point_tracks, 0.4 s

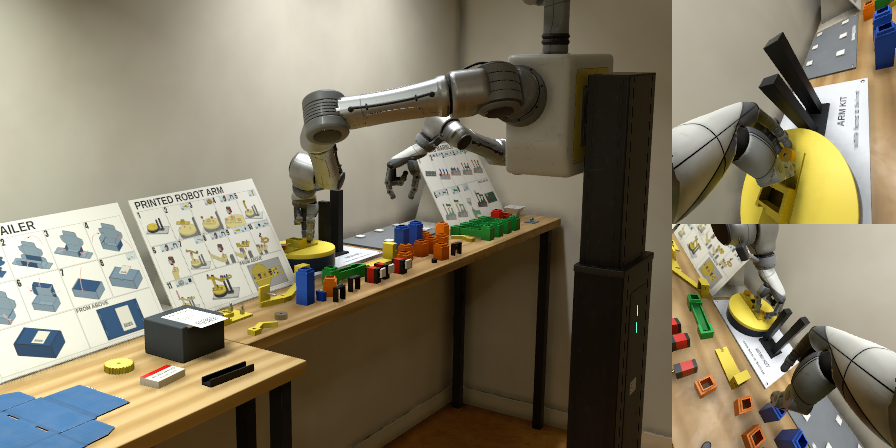R 188 -85 2525, 1 98 20, -99 -2 14, 20, tips 14 25 134, 17 76 135, 7 47 80, -11 43 71. L -75 33 2470, 0 98 19, 11 19 -98, 19, tips 16 -34 134, 25 -69 135, 6 -69 134, -11 -46 60. Base. Camera 604, 0 -98 -20
0: (401.2, 151.3, 2.501)
1: (407.8, 193.3, 2.522)
2: (393.9, 193.0, 2.528)
3: (0.014, 0.025, 0.134)
4: (0.017, 0.076, 0.135)
5: (0.007, 0.047, 0.080)
6: (-0.011, 0.043, 0.071)
10: (307.8, 192.5, 2.447)
11: (308.5, 236.4, 2.451)
12: (307.5, 233.5, 2.489)
13: (0.016, -0.034, 0.134)
14: (0.025, -0.069, 0.135)
15: (0.006, -0.069, 0.134)
16: (-0.011, -0.046, 0.060)
base: (0.000, 0.000, 0.000)

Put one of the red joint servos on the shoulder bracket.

0: (401.4, 151.2, 2.502)
1: (407.9, 193.2, 2.523)
2: (394.0, 193.0, 2.529)
6: (-0.011, 0.043, 0.070)
10: (307.5, 192.1, 2.448)
11: (306.9, 235.4, 2.460)
12: (308.5, 233.6, 2.483)
13: (0.017, -0.048, 0.130)
14: (0.024, -0.063, 0.133)
15: (0.006, -0.064, 0.132)
16: (-0.012, -0.046, 0.060)
